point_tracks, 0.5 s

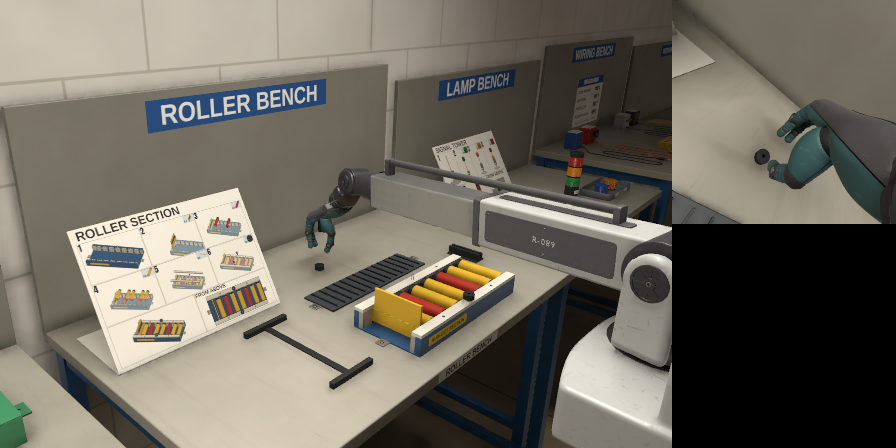R -44 58 1621, 0 93 36, -73 -25 64, 38, tips 15 21 122, 24 74 123, 6 74 123, -8 31 78, -18 32 70. Base. Camera 704, 1 -94 -35
0: (318.7, 202.5, 1.578)
1: (326.6, 247.3, 1.603)
2: (311.4, 241.6, 1.639)
3: (0.015, 0.021, 0.122)
4: (0.024, 0.074, 0.123)
5: (0.006, 0.074, 0.123)
6: (-0.008, 0.031, 0.078)
7: (-0.018, 0.032, 0.070)
base: (0.000, 0.000, 0.000)

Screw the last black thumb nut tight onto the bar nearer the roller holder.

0: (318.7, 207.9, 1.583)
1: (326.6, 252.5, 1.608)
2: (311.3, 246.6, 1.644)
5: (0.007, 0.073, 0.123)
6: (-0.008, 0.031, 0.077)
7: (-0.017, 0.032, 0.071)
